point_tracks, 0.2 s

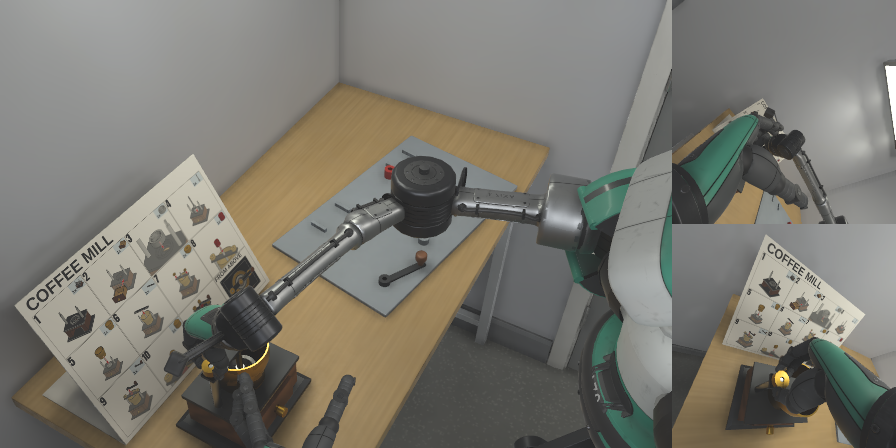R -186 211 1097, -1 73 68, -65 -52 56, 18, tips 14 30 124, 24 64 125, 6 63 124, -10 43 56, -22 42 51. L -46 182 828, 6 -80 60, 99 -3 -13, 96, tips 15 12 123, 21 -106 124, 4 -106 125, -13 -107 122, -28 -104 102. Base. Camera 1096, 0 -73 -69
0: (201.2, 312.5, 1.015)
1: (217.7, 372.9, 1.086)
2: (203.5, 356.7, 1.107)
3: (0.014, 0.030, 0.124)
4: (0.024, 0.064, 0.125)
5: (0.006, 0.063, 0.124)
6: (-0.010, 0.043, 0.056)
7: (-0.022, 0.042, 0.051)
10: (283.8, 493.0, 0.756)
11: (345.5, 384.3, 0.820)
12: (244.2, 384.2, 0.836)
13: (0.015, 0.012, 0.123)
14: (0.021, -0.106, 0.124)
15: (0.004, -0.106, 0.125)
16: (-0.013, -0.107, 0.122)
17: (-0.028, -0.104, 0.102)
base: (0.000, 0.000, 0.000)

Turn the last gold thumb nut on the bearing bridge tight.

0: (201.0, 312.4, 1.015)
1: (215.0, 369.9, 1.090)
2: (205.8, 359.4, 1.104)
3: (0.013, 0.030, 0.124)
4: (0.024, 0.063, 0.125)
5: (0.006, 0.062, 0.124)
7: (-0.021, 0.041, 0.051)
10: (283.5, 492.8, 0.757)
11: (345.3, 384.2, 0.820)
12: (244.0, 384.1, 0.836)
